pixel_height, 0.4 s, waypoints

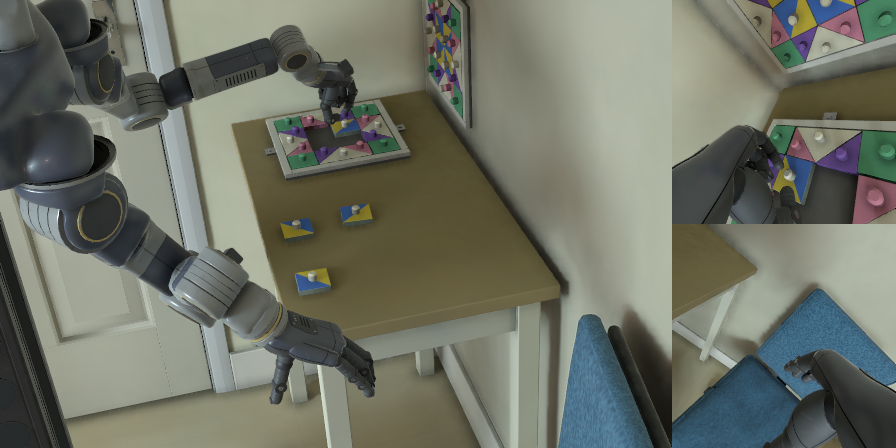R -103 909 1029, 0 100 0, 98 0 21, 96, tips 15 -12 123, 21 106 124, 4 106 125, -13 107 122, -28 104 102. L -75 958 1905, 2 100 4, -54 5 -84, 12, tips 18 -28 106, 18 -65 108, 6 -43 74, -10 -40 66, -21 -39 60. Base. Camera 1001, -5 54 84, 100 9 0

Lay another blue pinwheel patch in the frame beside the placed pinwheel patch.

R319386092500500500500 L322150053499522500499t500500500i500501500m500500500r500500500l500500500 B500500500
